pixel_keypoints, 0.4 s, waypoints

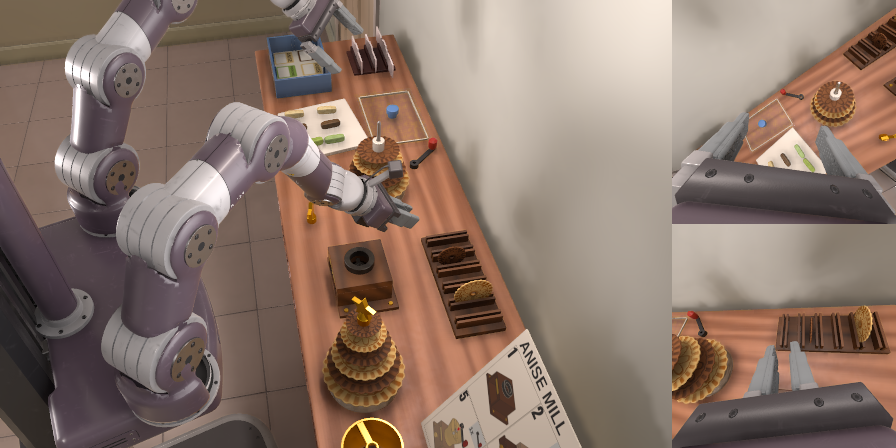R 138 -16 1239, 70 24 67, 37 68 -63, 20. L 18 -371 1352, 66 50 55, -45 86 -24, 94. Base. Camera 1035, -3 -68 -73

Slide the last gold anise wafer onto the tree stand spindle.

R573552455612573451619598448 L469179500495270500519206500 B500500500
